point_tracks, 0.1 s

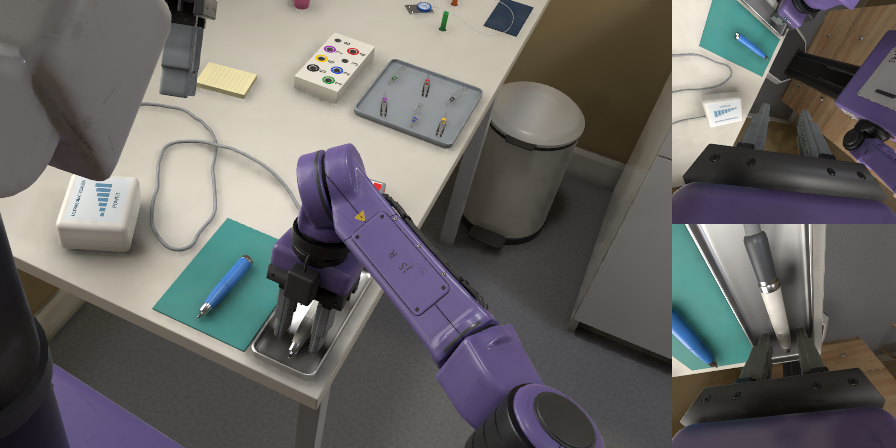R -42 128 958, -19 81 56, 89 38 -24, 36. L -168 -149 858, -15 97 19, 1 20 -98, 40. Camera 801, 10 -69 -72
0: (318.4, 250.9, 0.891)
1: (279.6, 320.6, 0.965)
2: (320.9, 339.8, 0.952)
10: (190.8, -32.6, 0.835)
11: (172.7, 84.0, 0.828)
12: (182.7, 82.4, 0.887)

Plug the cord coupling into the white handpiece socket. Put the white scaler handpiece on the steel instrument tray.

0: (318.8, 246.6, 0.886)
1: (279.8, 317.1, 0.959)
2: (321.3, 336.3, 0.946)
10: (190.7, -32.6, 0.834)
11: (172.6, 84.0, 0.828)
12: (182.6, 82.5, 0.887)
